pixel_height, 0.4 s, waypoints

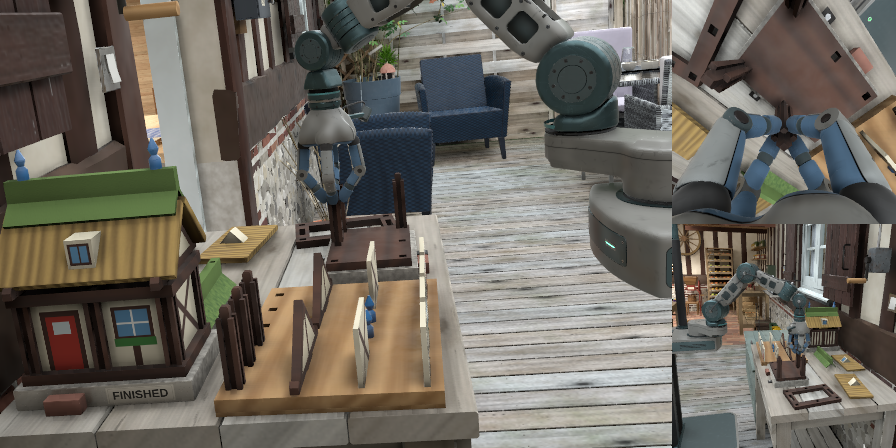R -36 316 1419, -1 100 -1, -8 -1 -100, 15, tips 0 -17 156, 17 0 157, 0 17 156, -17 0 157. Base. Camera 460, -2 25 97, 100 10 0

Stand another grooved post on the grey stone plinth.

R333198135500500500485t500512494i480500488m500481489r520500488 B500500500
